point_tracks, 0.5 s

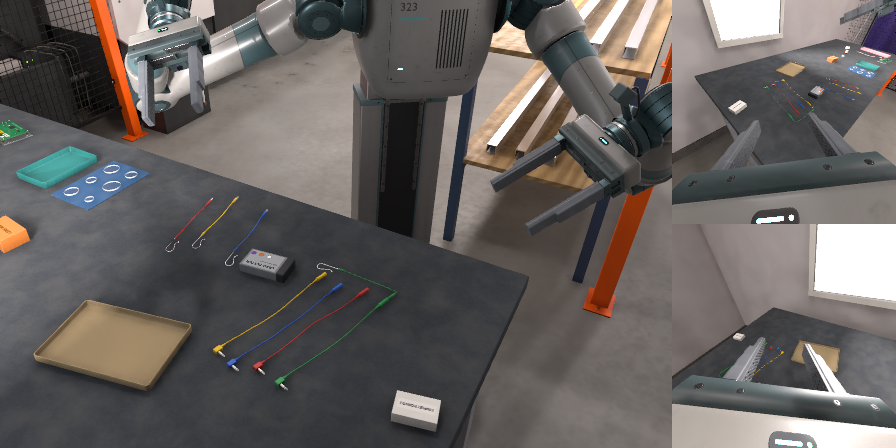R -258 -181 897, 17 87 -47, -97 24 10, 70. L 278 -31 876, -84 52 11, -34 -69 64, 89. Camera 670, 0 -82 -57
0: (169.3, 52.9, 0.953)
1: (198.4, 100.9, 0.892)
2: (145.1, 115.8, 0.901)
10: (585.0, 161.0, 0.863)
11: (497.0, 180.2, 0.911)
12: (535.6, 227.2, 0.841)

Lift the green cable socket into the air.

0: (200.7, 113.9, 0.961)
1: (233.3, 167.2, 0.914)
2: (204.8, 184.3, 0.937)
10: (490.1, 182.2, 0.886)
11: (422.9, 226.0, 0.933)
12: (460.9, 258.7, 0.879)
